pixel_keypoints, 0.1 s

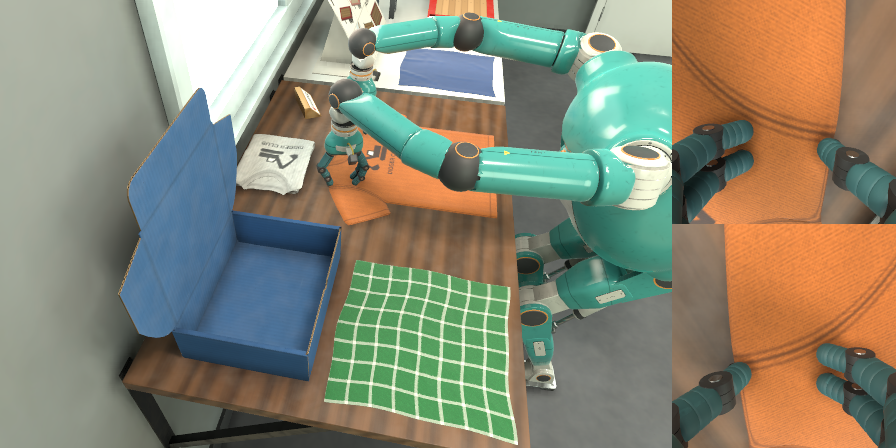R 64 -283 1397, -1 70 72, 82 42 -39, 45, tips 0 -32 146, 12 31 147, -12 31 147. L 16 -112 1232, -2 69 72, -98 14 -16, 44, tips 0 32 146, 12 -29 146, -12 -29 146. Base. Camera 825, 1 -69 -72

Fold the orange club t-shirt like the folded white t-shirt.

R522293501510343502532355500t500501500i500500499m500500499 L507377505491438504519432505t500499499i500497501m500496502 B500500500
